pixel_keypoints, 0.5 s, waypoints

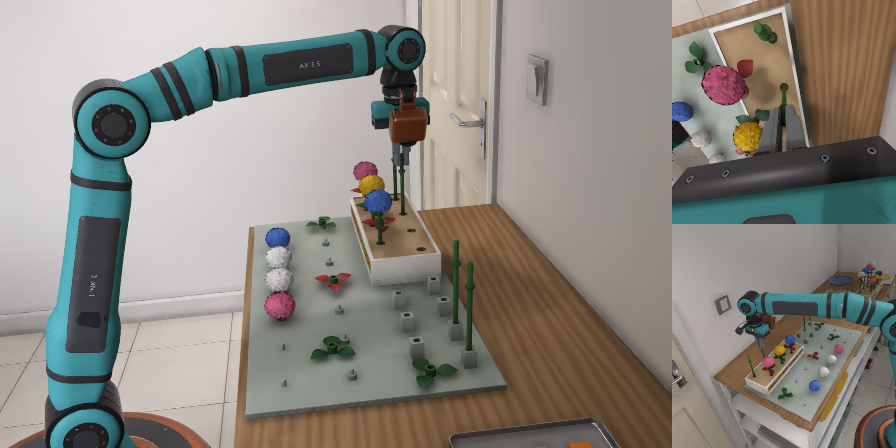R 135 -134 1359, 7 92 39, 99 -10 6, 7. Camera 595, -7 -92 -39

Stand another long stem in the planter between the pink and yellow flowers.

R562318501553406500575403501
